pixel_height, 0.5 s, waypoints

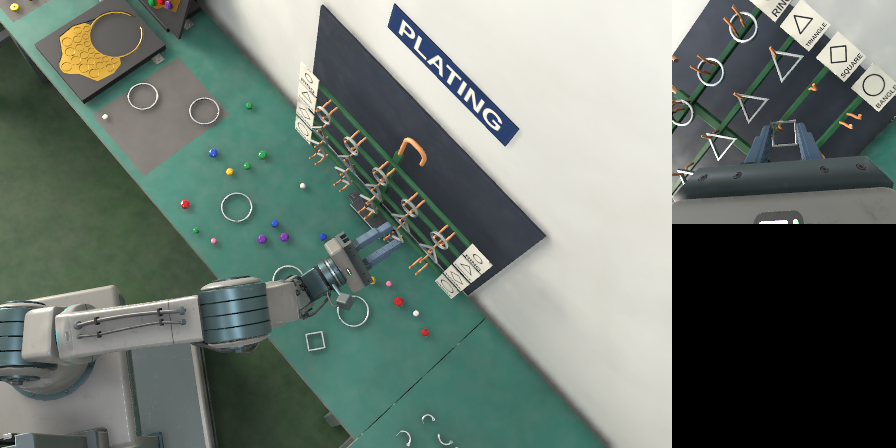R 228 1315 394, 84 -18 52, 47 71 -52, 36. Base. Camera 1485, 9 95 30, 100 -9 0

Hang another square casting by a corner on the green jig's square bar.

R390236157500500500489 B500500500
